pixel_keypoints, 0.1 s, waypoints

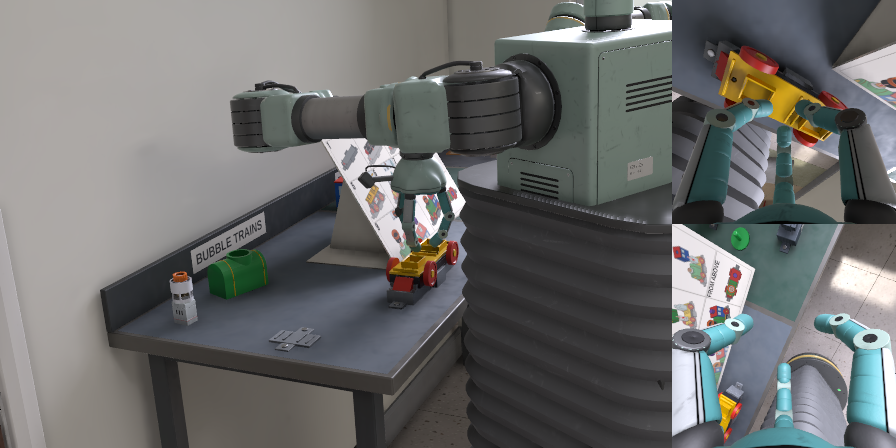R 398 -185 1769, -11 73 67, 80 47 -38, 74, tips 0 -45 147, 39 22 147, -39 22 146. L 148 27 1542, 7 95 29, -54 -21 82, 29, tips 0 23 147, 20 -11 147, -19 -11 147. Base. Camera 566, -7 -95 -29

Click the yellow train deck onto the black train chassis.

R712286500675345501718377499t500500500i500500500m500500500 L580422499577518497590525503t500494500i495503500m505503500 B499500500
